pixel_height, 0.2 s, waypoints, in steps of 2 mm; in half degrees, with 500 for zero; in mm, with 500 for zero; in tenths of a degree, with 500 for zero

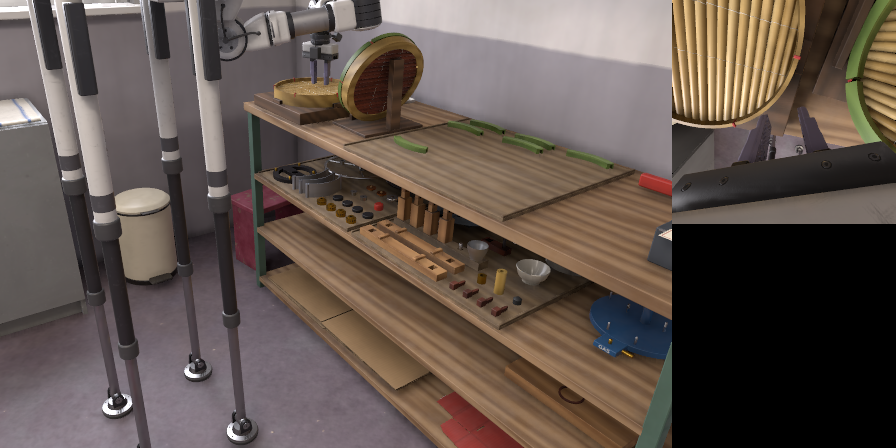R -46 409 1921, 0 100 0, 88 0 -47, 36. Base. Camera 1365, 1 44 90, 100 -2 0

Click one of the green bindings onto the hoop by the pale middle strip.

R320083475499497500500
